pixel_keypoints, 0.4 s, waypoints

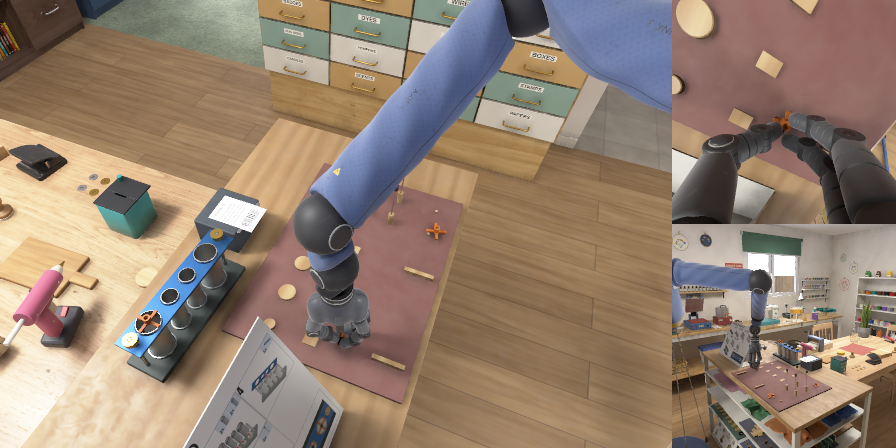R 8 227 937, 4 60 80, 100 -9 2, 2, tips 0 -13 176, 15 15 178, -15 8 177. Base. Camera 909, 2 -63 -77

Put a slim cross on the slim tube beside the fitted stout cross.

R501622495499663495506661495t500504499i500494498m500500500 B500500500
